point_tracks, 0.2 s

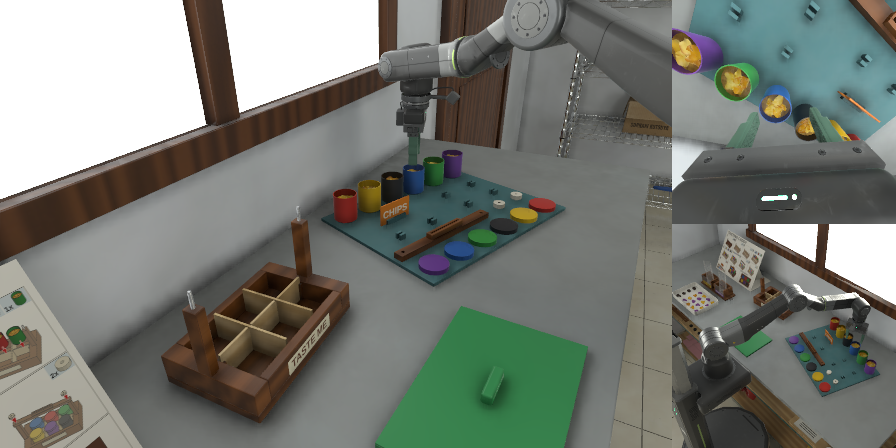R 197 -175 1157, 5 88 47, -23 47 -85, 73. Base. Camera 526, -5 -88 -48
0: (414.7, 105.8, 1.101)
1: (414.9, 147.6, 1.196)
2: (411.6, 160.0, 1.118)
base: (0.000, 0.000, 0.000)

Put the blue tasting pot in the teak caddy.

0: (414.4, 110.5, 1.121)
1: (414.6, 150.8, 1.217)
2: (411.6, 163.6, 1.139)
